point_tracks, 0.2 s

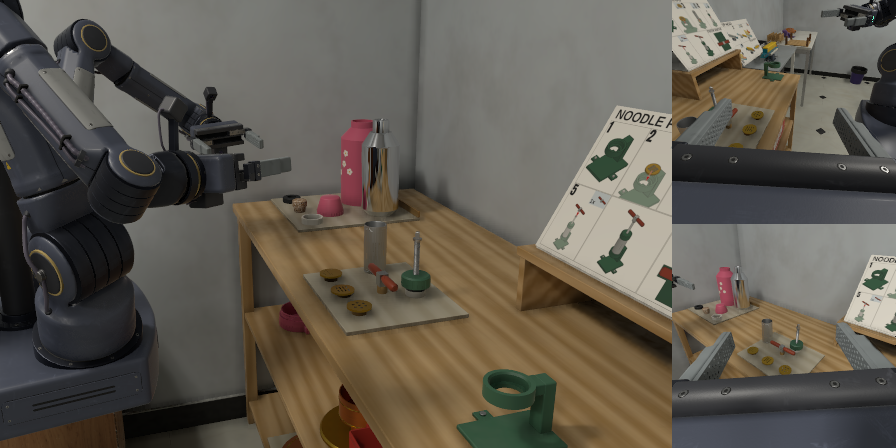R -124 -85 943, 55 -18 82, 84 4 -55, 110. L -222 -167 1419, 52 37 -77, -86 21 -47, 110. Base. Camera 546, 0 -96 -30
0: (188.6, 174.2, 0.845)
1: (216.1, 164.8, 0.979)
2: (285.0, 163.7, 0.908)
10: (212.4, 131.6, 1.512)
11: (204.4, 150.7, 1.389)
12: (260.2, 141.7, 1.450)
base: (0.000, 0.000, 0.000)

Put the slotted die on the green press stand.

0: (190.0, 174.5, 0.845)
1: (217.3, 165.0, 0.979)
2: (286.4, 164.0, 0.907)
10: (213.1, 131.8, 1.512)
11: (205.2, 150.9, 1.388)
12: (261.0, 141.9, 1.450)
base: (0.024, -0.034, 0.098)
